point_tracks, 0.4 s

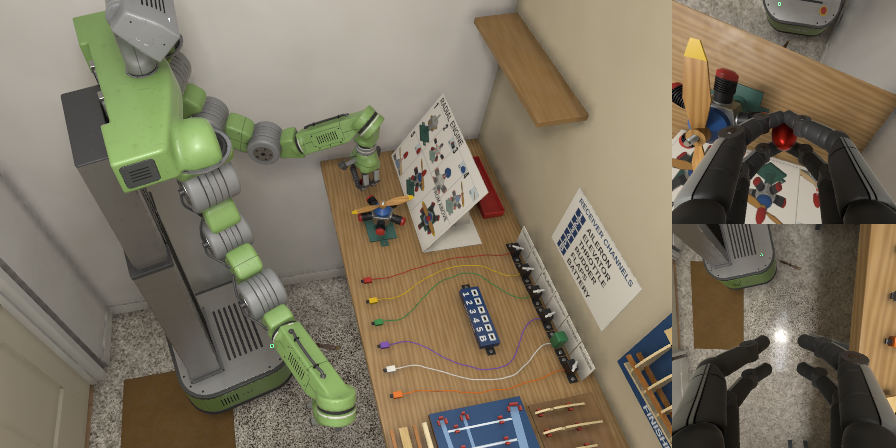R -13 458 1296, -5 37 93, 97 -20 14, 30, tips 18 -23 146, 18 23 147, -18 23 147, -18 -23 147. L 87 -128 1633, 1 59 81, -50 -70 52, 0, tips 19 5 145, 18 -5 145, -18 -6 146, -18 7 146. Base. Camera 2195, -1 -59 -81
0: (332.2, 405.9, 1.185)
1: (320.0, 410.5, 1.293)
2: (339.7, 405.4, 1.300)
3: (0.018, -0.023, 0.146)
4: (0.018, 0.023, 0.147)
5: (-0.018, 0.023, 0.147)
6: (-0.018, -0.023, 0.147)
10: (364.5, 155.2, 1.536)
11: (361.4, 179.9, 1.638)
12: (364.7, 184.1, 1.627)
13: (0.019, 0.005, 0.145)
14: (0.018, -0.005, 0.145)
15: (-0.018, -0.006, 0.146)
16: (-0.018, 0.007, 0.146)
base: (0.000, 0.000, 0.000)

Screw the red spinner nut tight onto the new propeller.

0: (332.1, 406.0, 1.185)
1: (319.8, 410.6, 1.293)
2: (339.7, 405.4, 1.300)
3: (0.018, -0.024, 0.146)
4: (0.018, 0.024, 0.147)
10: (373.9, 156.9, 1.485)
11: (369.1, 183.4, 1.585)
12: (375.2, 185.4, 1.580)
13: (0.019, -0.003, 0.142)
14: (0.018, 0.006, 0.140)
15: (-0.018, 0.006, 0.140)
16: (-0.018, -0.005, 0.140)
